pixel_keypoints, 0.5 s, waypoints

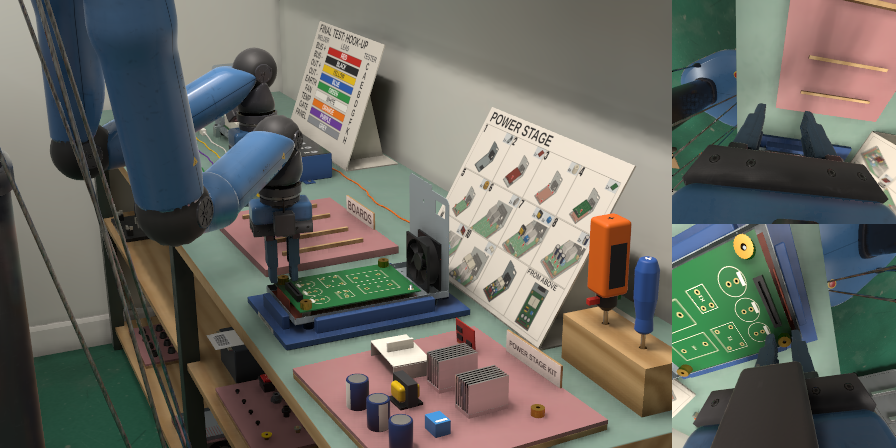R -86 79 1724, 2 94 33, -98 9 -19, 23. L -131 -49 1870, 3 94 33, 93 -14 33, 50. Base. Camera 704, -3 -94 -33

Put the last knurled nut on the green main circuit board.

R467451468482557469456562468 L421358500 B500500500
